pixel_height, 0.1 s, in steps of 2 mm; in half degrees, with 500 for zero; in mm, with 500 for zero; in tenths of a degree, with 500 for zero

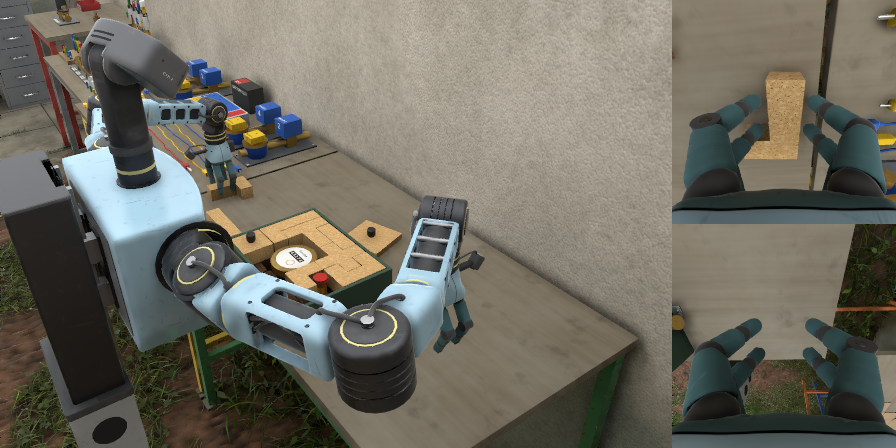R 144 701 775, 0 100 0, 54 0 -84, 44, tips 19 -31 131, 19 30 131, -19 30 131, -19 -31 131. L -354 821 1549, 0 100 0, -48 0 88, 47, tips 19 31 131, 19 -32 131, -19 -31 131, -19 31 131. Base. Camera 1660, -2 53 85, 100 3 0

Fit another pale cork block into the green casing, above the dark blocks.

R434329479500500500501i500500500m500499500r500500500 L221183420500500500491t500496500i500505500m500505500r500495500 B500500500
